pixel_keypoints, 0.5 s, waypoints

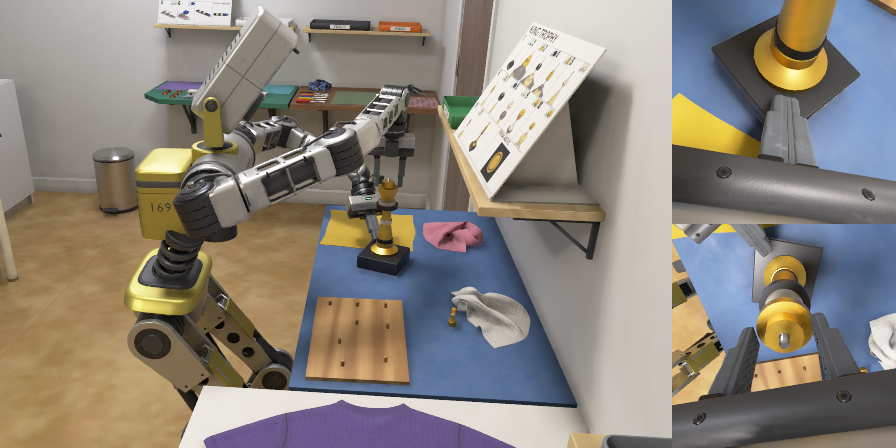R 132 -107 1527, -3 92 40, 100 4 -2, 47. L 109 35 1655, 23 88 -41, -95 11 -29, 0. Base. Camera 751, 2 -91 -41

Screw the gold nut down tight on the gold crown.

R555366500540434500563436500 L528464501533522501543521503 B500500500
